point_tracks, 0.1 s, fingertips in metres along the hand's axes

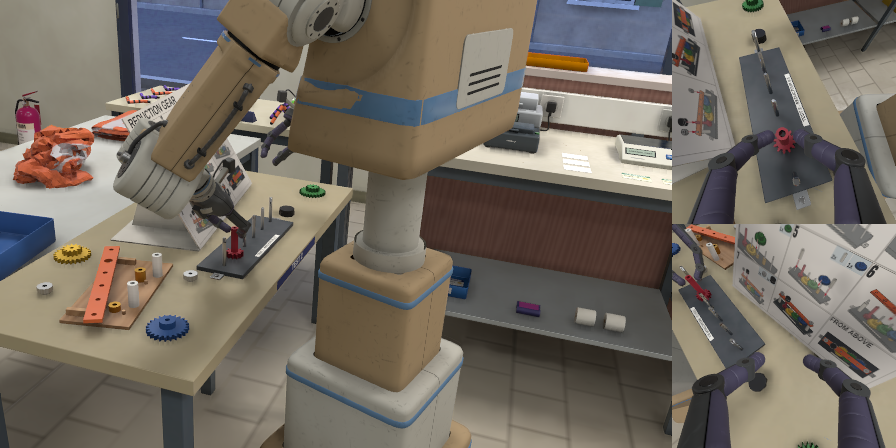R -154 -162 1530, -59 81 -3, -54 -36 76, 44, tips 0 -30 146, 0 30 147. L -205 12 1278, 26 50 83, 86 28 -44, 21, tips 0 19 146, 0 -19 146. Base. Camera 594, 7 -92 -39
0: (300.1, 114.5, 1.534)
1: (276.6, 158.7, 1.506)
2: (264.4, 151.3, 1.554)
3 thumb: (0.000, -0.030, 0.146)
4 index: (0.000, 0.030, 0.147)
10: (207.0, 196.7, 1.179)
11: (240.5, 231.9, 1.269)
12: (224.4, 226.1, 1.287)
13 thumb: (0.000, 0.019, 0.146)
14 index: (0.000, -0.019, 0.146)
base: (0.000, 0.000, 0.000)

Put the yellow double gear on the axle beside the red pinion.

0: (300.1, 114.5, 1.533)
1: (276.7, 158.7, 1.505)
2: (264.4, 151.2, 1.554)
10: (200.0, 193.3, 1.162)
11: (232.6, 227.6, 1.257)
12: (215.3, 222.5, 1.272)
13 thumb: (0.000, 0.018, 0.145)
